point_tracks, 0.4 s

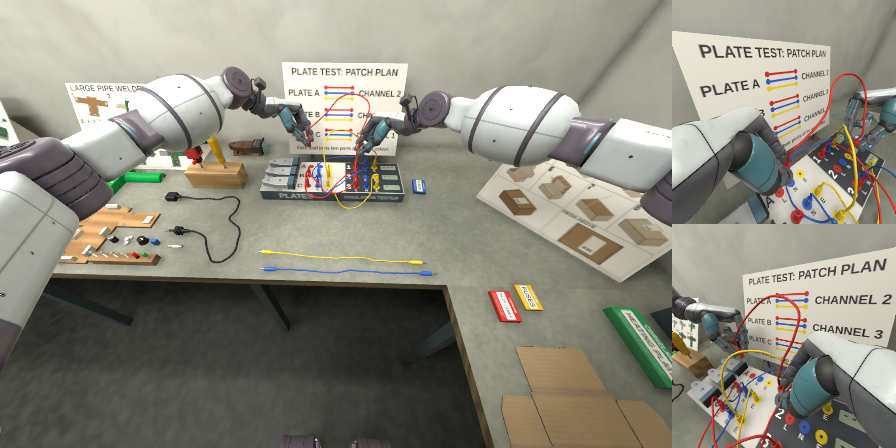R 80 -247 734, -63 59 50, -22 -76 62, 0, tips 21 44 153, 24 70 154, 9 55 79. L -100 -293 770, 53 72 44, -44 68 -58, 0, tips 21 -44 152, 25 -70 155, 9 -56 78. Base. Camera 1353, 0 -63 -78
0: (386.8, 117.2, 0.673)
1: (360.4, 149.3, 0.728)
2: (358.7, 146.0, 0.740)
3: (0.021, 0.044, 0.153)
4: (0.024, 0.070, 0.154)
5: (0.009, 0.055, 0.079)
10: (283.9, 104.2, 0.716)
11: (304.4, 139.0, 0.764)
12: (307.4, 136.3, 0.775)
13: (0.021, -0.044, 0.152)
14: (0.025, -0.070, 0.155)
15: (0.009, -0.056, 0.078)
base: (0.000, 0.000, 0.000)

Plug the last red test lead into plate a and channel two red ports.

0: (387.1, 117.3, 0.671)
1: (360.6, 149.4, 0.726)
2: (358.8, 146.0, 0.738)
3: (0.024, 0.060, 0.148)
4: (0.027, 0.056, 0.149)
10: (283.6, 103.6, 0.713)
11: (304.2, 138.6, 0.761)
12: (307.2, 135.9, 0.773)
13: (0.023, -0.049, 0.151)
14: (0.025, -0.063, 0.153)
